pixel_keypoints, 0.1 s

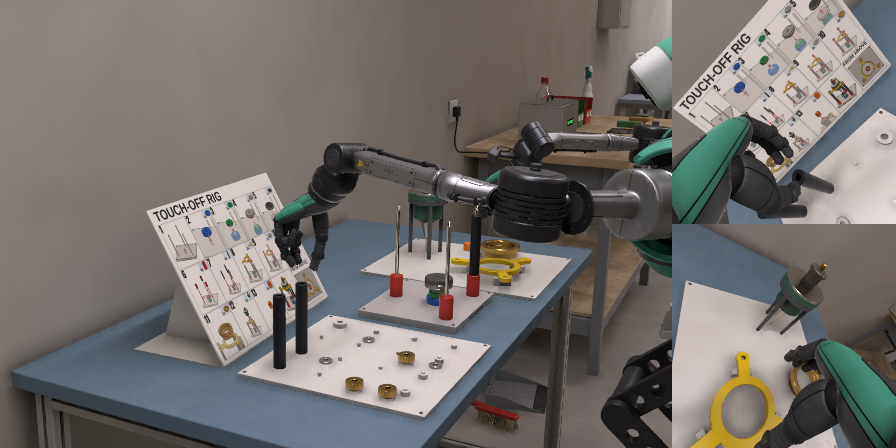R 370 -12 1958, 0 97 24, -47 -21 86, 96, tips 15 -12 123, 21 106 124, 4 106 125, -13 107 122, -28 104 102. L -55 64 1491, -1 97 24, 78 16 -60, 29, tips 15 -25 124, 24 -69 125, 6 -69 125, -10 -40 66, -22 -39 59. Base. Camera 587, 1 -97 -24

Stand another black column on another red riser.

R661414500 L466455498476559497453551499t500500500i500500500m500500500r500500500l500500500 B500500500
